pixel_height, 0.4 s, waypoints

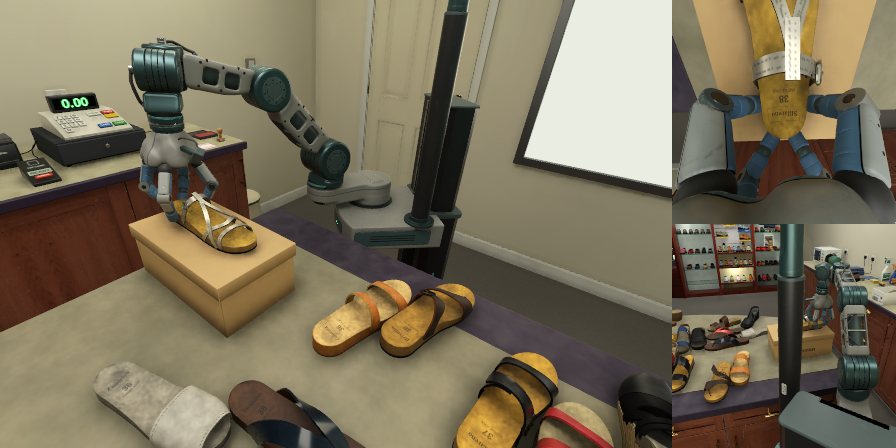R -323 330 637, -6 100 -1, -99 -6 -12, 47, tips 0 -45 155, 46 0 155, 0 21 154, -21 0 154. Camera 473, 2 50 87, 100 -4 0

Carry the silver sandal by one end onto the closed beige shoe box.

R178204141500500500485t499516496i473508490m492470481r528508482
